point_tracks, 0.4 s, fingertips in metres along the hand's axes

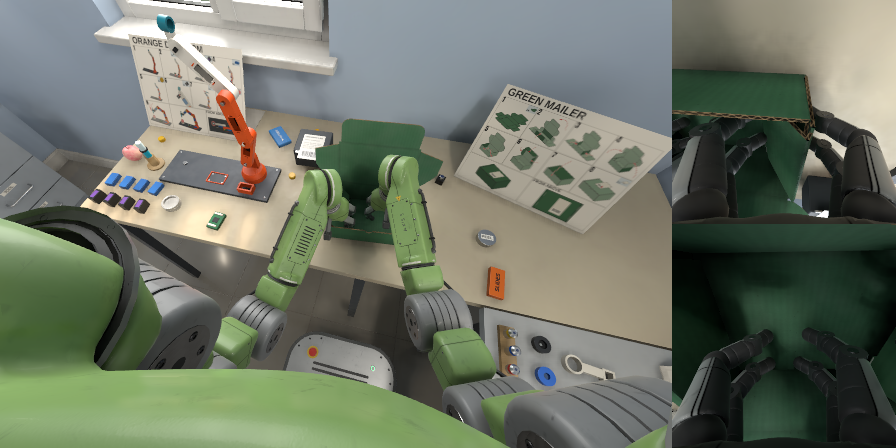R 145 -35 825, 2 31 95, -99 -11 6, 32, tips 19 -19 147, 18 29 150, -18 19 147, -18 -19 147. L 2 -19 800, 12 23 97, -98 -9 15, 46, tips 18 29 146, 18 -33 147, -18 -28 146, -18 29 146. Base. Camera 726, 0 -49 -87
0: (387.5, 196.7, 0.710)
1: (389.2, 212.9, 0.823)
2: (372.8, 211.0, 0.826)
3 thumb: (0.019, -0.019, 0.147)
4 index: (0.018, 0.029, 0.150)
5 middle: (-0.018, 0.019, 0.147)
6 ring: (-0.018, -0.019, 0.147)
10: (329.9, 205.5, 0.684)
11: (324.9, 215.9, 0.804)
12: (346.2, 217.8, 0.795)
13 thumb: (0.018, 0.029, 0.146)
14 index: (0.018, -0.033, 0.147)
15 middle: (-0.018, -0.028, 0.146)
16 ring: (-0.018, 0.029, 0.146)
base: (0.000, 0.000, 0.000)

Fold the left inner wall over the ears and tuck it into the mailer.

0: (387.4, 196.9, 0.711)
1: (388.1, 212.9, 0.824)
2: (373.8, 211.3, 0.826)
3 thumb: (0.019, -0.021, 0.147)
4 index: (0.018, 0.020, 0.147)
5 middle: (-0.018, 0.021, 0.147)
6 ring: (-0.018, -0.021, 0.147)
10: (329.9, 205.7, 0.684)
11: (325.5, 215.9, 0.805)
12: (345.3, 217.8, 0.796)
13 thumb: (0.018, 0.025, 0.146)
14 index: (0.018, -0.029, 0.146)
15 middle: (-0.018, -0.023, 0.145)
16 ring: (-0.018, 0.022, 0.145)
